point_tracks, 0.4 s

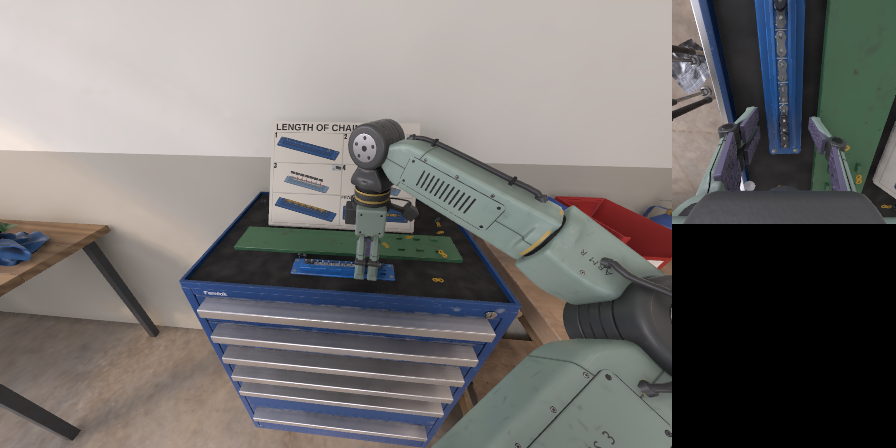R 66 79 489, 1 84 54, 13 -54 83, 64. Base. Head 1 32. Camera 362, 0 -84 -54
0: (369.5, 211.6, 0.423)
1: (364.9, 273.2, 0.454)
2: (365.5, 247.1, 0.523)
base: (0.000, 0.000, 0.000)
head: (0.019, 0.565)

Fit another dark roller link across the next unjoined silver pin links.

0: (369.7, 210.5, 0.422)
1: (365.1, 274.6, 0.447)
2: (365.7, 244.7, 0.527)
